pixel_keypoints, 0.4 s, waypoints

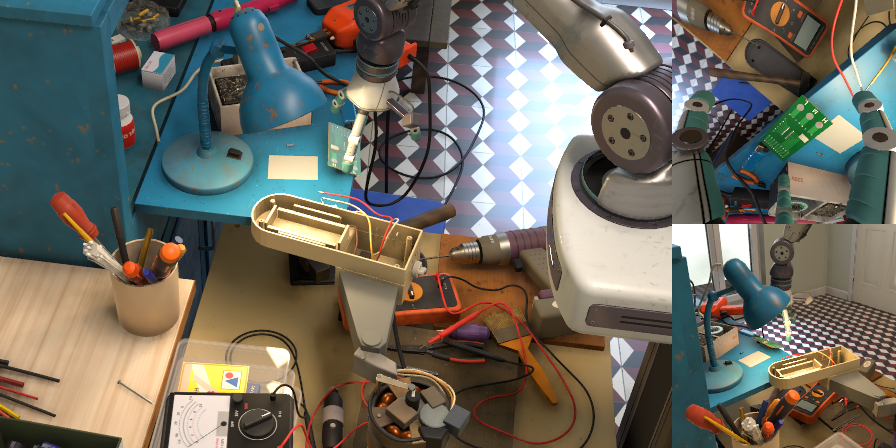R 45 -130 1676, -9 69 72, -99 3 -16, 119, tips 0 -75 120, 65 37 120, -65 37 120. Camera 1103, 4 -73 -68

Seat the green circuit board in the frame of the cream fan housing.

R533272517570369510483362520t500500500i500500500m499500500
